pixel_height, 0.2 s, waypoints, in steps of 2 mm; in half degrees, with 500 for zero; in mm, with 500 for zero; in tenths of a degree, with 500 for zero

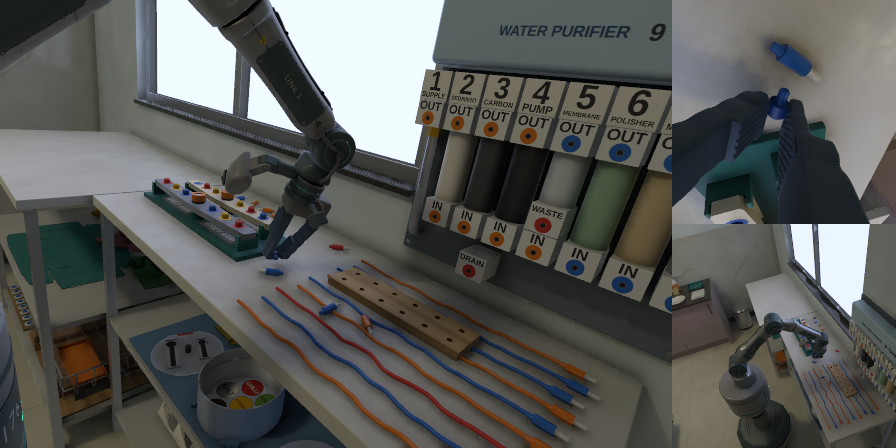R -85 322 710, -35 93 8, -87 -29 -39, 14. Base. Camera 1197, 5 33 94, 99 -15 0

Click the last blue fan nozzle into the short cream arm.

R273249438500516500496
